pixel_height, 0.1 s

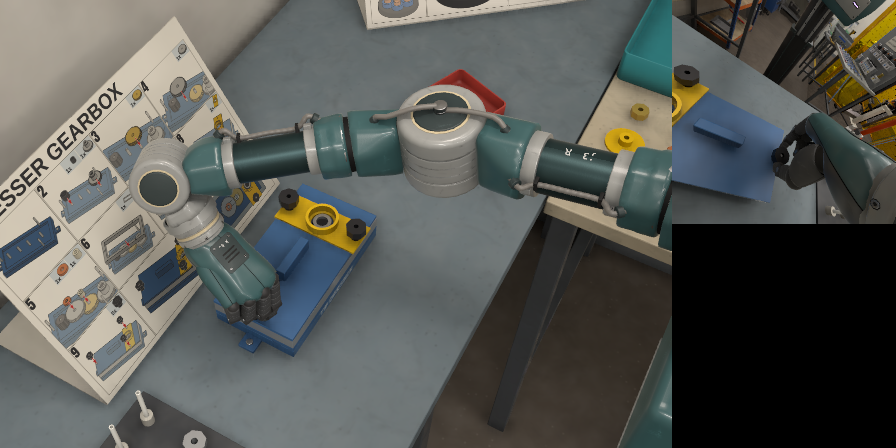R -106 972 613, 0 100 1, 78 0 -63, 9, tips 14 30 124, 16 65 125, 6 44 70, -10 40 62, -21 39 56. Base. Camera 1043, 0 79 61, 100 0 0

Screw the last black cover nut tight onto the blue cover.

R253304071500559501491t508544475i508456474m500500497r500500497l501500499 B500500500
